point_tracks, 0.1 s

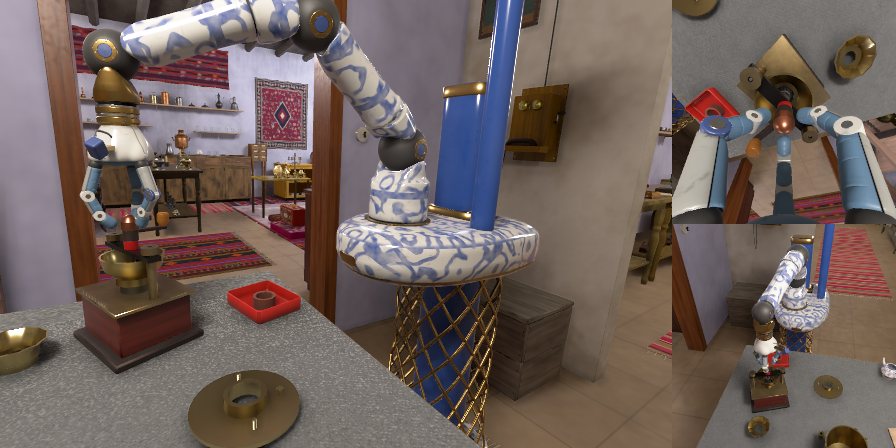R -345 -10 594, -2 98 21, -95 -9 31, 35, tips 0 -25 146, 22 13 146, -23 13 147. Base. Camera 1140, 4 -98 -22
0: (120.5, 143.6, 0.569)
1: (141.1, 218.6, 0.585)
2: (115.7, 215.9, 0.603)
3: (0.000, -0.025, 0.146)
4: (0.022, 0.013, 0.146)
5: (-0.023, 0.013, 0.147)
base: (0.000, 0.000, 0.000)

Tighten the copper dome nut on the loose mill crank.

0: (120.2, 143.5, 0.569)
1: (145.8, 216.9, 0.599)
2: (109.4, 217.3, 0.589)
